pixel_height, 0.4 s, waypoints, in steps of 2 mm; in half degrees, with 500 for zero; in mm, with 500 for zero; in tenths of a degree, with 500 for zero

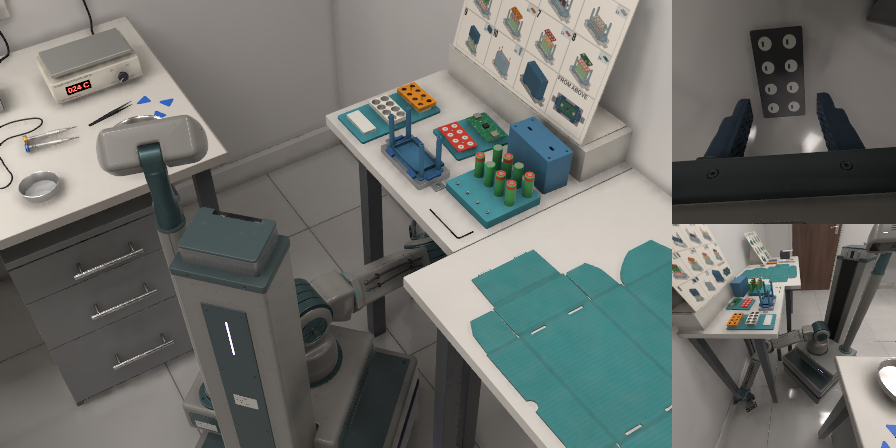R 144 1854 1602, 0 100 0, 89 0 -45, 55. Base. Camera 1899, -4 70 71, 100 6 0

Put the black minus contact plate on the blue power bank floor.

R421288009500500500500 B500500500
